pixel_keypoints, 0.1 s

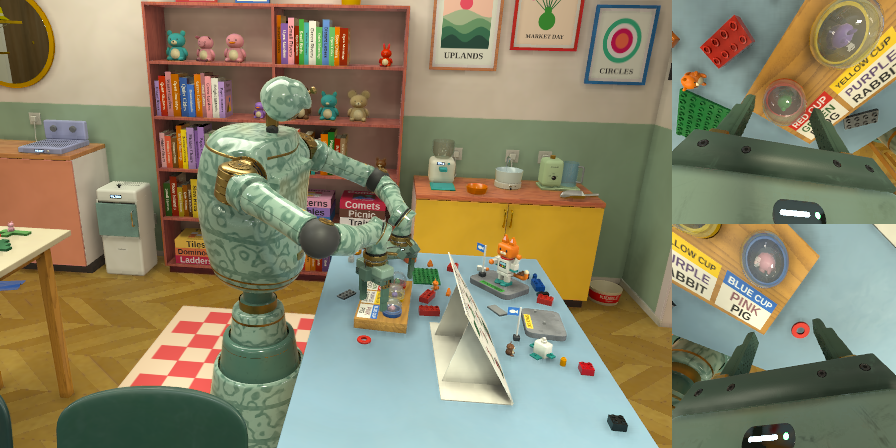R 106 222 1538, -2 95 32, 61 27 -74, 77. L 204 172 1780, -3 93 38, -97 6 -22, 77. Base. Camera 1590, 2 -94 -33

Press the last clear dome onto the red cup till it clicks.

R538556500525604500547623500 L562508505545558505572556505 B500500500
